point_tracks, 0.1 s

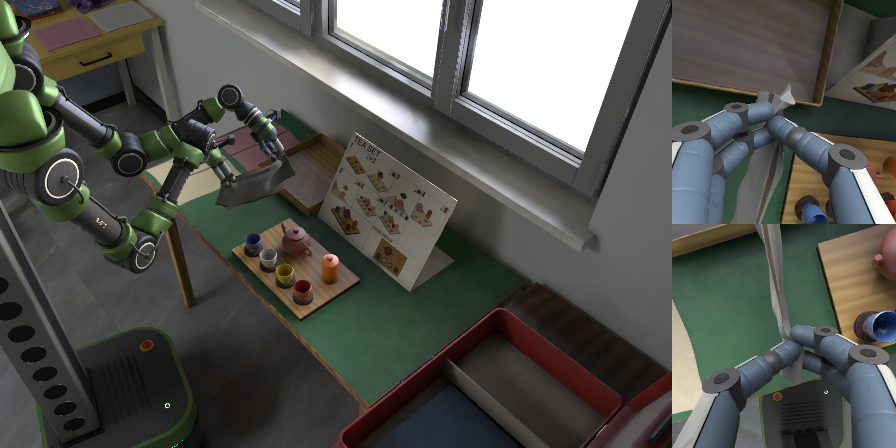R -326 -137 1823, 33 61 72, 47 56 -69, 0, tips 0 5 142, 12 13 146, -12 17 144. L -176 -210 1894, 38 64 67, 69 28 -66, 0, tips 0 -5 141, 12 -16 144, -12 -13 146. Base. Camera 1338, 0 -73 -69
0: (207.3, 149.9, 1.736)
1: (225.5, 175.9, 1.830)
2: (227.8, 179.3, 1.816)
3: (0.000, 0.005, 0.142)
4: (0.012, 0.013, 0.146)
5: (-0.012, 0.017, 0.144)
10: (261.0, 127.4, 1.814)
11: (280.8, 156.6, 1.888)
12: (276.8, 155.3, 1.901)
13: (0.000, -0.005, 0.141)
14: (0.012, -0.016, 0.144)
15: (-0.012, -0.013, 0.146)
base: (0.000, 0.000, 0.000)

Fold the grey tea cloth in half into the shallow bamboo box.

0: (211.3, 151.0, 1.736)
1: (234.1, 174.7, 1.827)
2: (236.2, 177.9, 1.813)
3: (0.000, 0.022, 0.130)
4: (0.012, -0.007, 0.137)
5: (-0.012, 0.009, 0.141)
10: (265.1, 128.8, 1.810)
11: (288.6, 155.0, 1.884)
12: (284.6, 153.8, 1.898)
13: (0.000, -0.021, 0.130)
14: (0.012, -0.006, 0.140)
15: (-0.012, 0.007, 0.137)
